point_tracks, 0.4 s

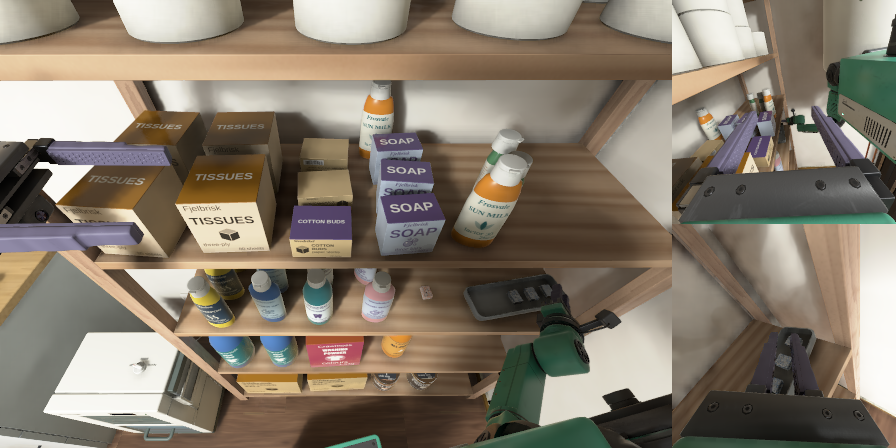R 543 169 706, 57 -31 76, 51 86 -4, 18. L -169 -29 252, 99 -2 11, 8 80 -60, 80. Camera 734, 0 -66 -75
0: (560.1, 320.5, 0.615)
1: (555.2, 285.9, 0.707)
2: (563.8, 299.6, 0.705)
10: (-16.9, 190.1, 0.239)
11: (118.3, 237.3, 0.222)
12: (156.0, 151.6, 0.282)

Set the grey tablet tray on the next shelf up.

0: (555.5, 316.9, 0.618)
1: (553.6, 290.0, 0.713)
2: (563.1, 304.4, 0.705)
10: (-17.1, 190.4, 0.238)
11: (118.5, 237.8, 0.221)
12: (156.2, 151.7, 0.281)
